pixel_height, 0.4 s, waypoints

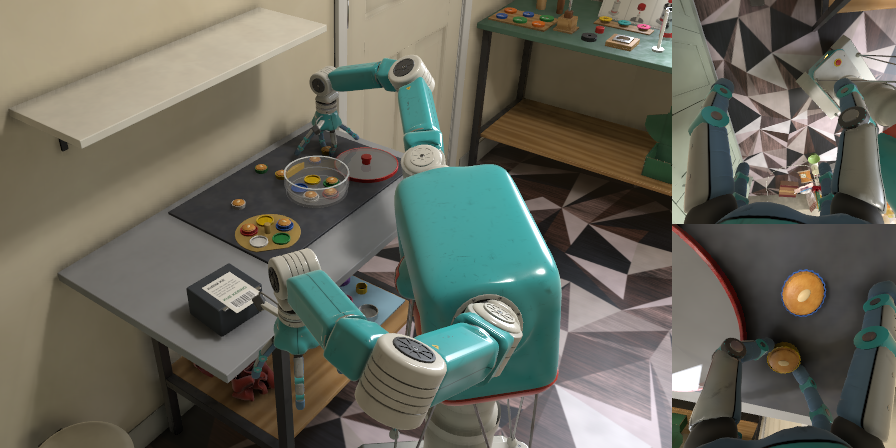R -30 1059 1896, 1 100 0, -44 0 90, 33, tips 0 -23 123, 96 0 108, 0 23 123, -96 0 108. L -68 935 897, -1 100 0, -8 0 100, 126, tips 0 73 123, 73 0 123, 0 -73 123, -73 0 123. Base. Camera 1081, 0 57 82, 100 0 0

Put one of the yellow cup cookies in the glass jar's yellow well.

R326144040500489500484t500505498i495500504m500491497r505500504 B500500500
